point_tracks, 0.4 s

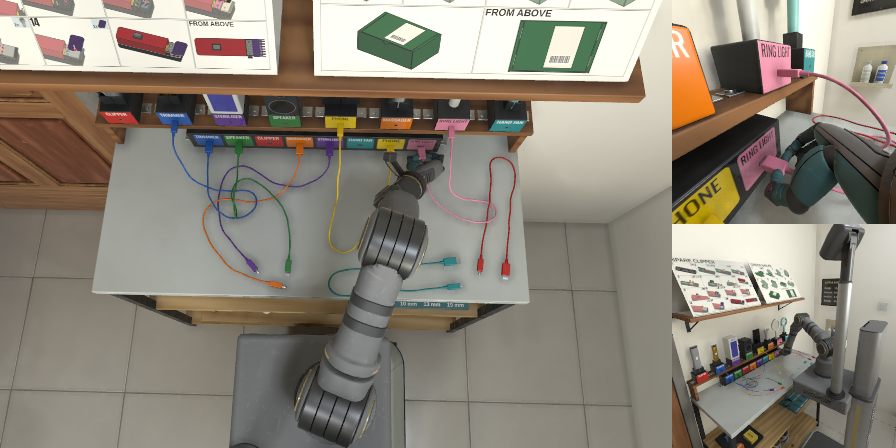R 200 -157 1217, -10 -49 87, 99 -14 3, 7, tips 16 25 91, 15 50 92, 5 38 53. Base. Camera 1145, 0 -29 -96
0: (435.0, 176.4, 1.113)
1: (415.7, 155.8, 1.216)
2: (427.0, 154.3, 1.217)
3: (0.016, 0.025, 0.091)
4: (0.015, 0.050, 0.092)
5: (0.005, 0.038, 0.053)
base: (0.000, 0.000, 0.000)

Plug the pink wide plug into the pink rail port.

0: (422.5, 175.1, 1.113)
1: (414.9, 153.5, 1.218)
2: (423.6, 153.7, 1.217)
3: (0.018, 0.048, 0.076)
4: (0.021, 0.028, 0.074)
5: (0.006, 0.038, 0.052)
